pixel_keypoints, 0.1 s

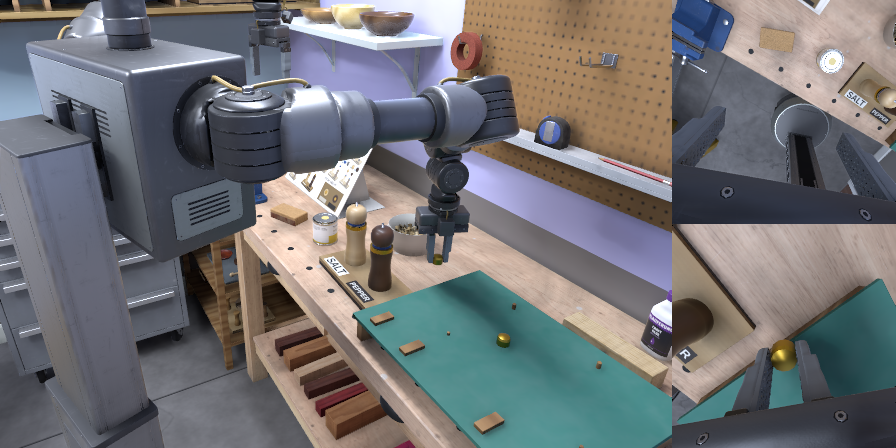R 235 75 1180, 0 89 46, 100 -3 7, 24. L -171 -395 1339, -1 89 45, 72 32 -61, 110. Base. Camera 725, 1 -89 -45

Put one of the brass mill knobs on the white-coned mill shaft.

R590444504582515503589514504 L432202500 B500500500
